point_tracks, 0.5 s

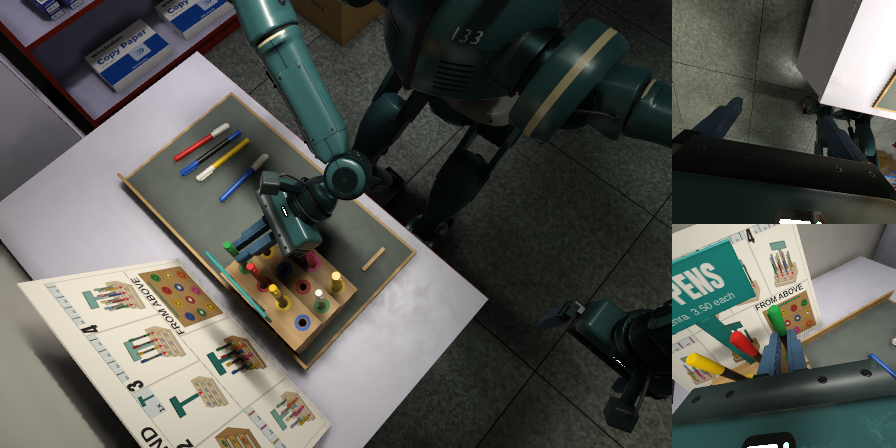R -146 41 682, -78 53 33, -44 -84 32, 10. L 341 177 606, 2 35 94, -72 -65 25, 110. Base. Camera 824, -2 -35 -94
0: (299.7, 207.6, 0.643)
1: (244.8, 257.9, 0.678)
2: (237.5, 241.0, 0.687)
10: (637.3, 343.7, 0.493)
11: (543.1, 318.6, 0.622)
12: (624.6, 386.6, 0.589)
base: (0.000, 0.000, 0.000)

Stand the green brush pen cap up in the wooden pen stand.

0: (300.2, 209.5, 0.650)
1: (244.5, 256.3, 0.686)
2: (239.8, 245.3, 0.692)
10: (637.3, 343.5, 0.493)
11: (543.2, 318.4, 0.622)
12: (624.7, 386.5, 0.589)
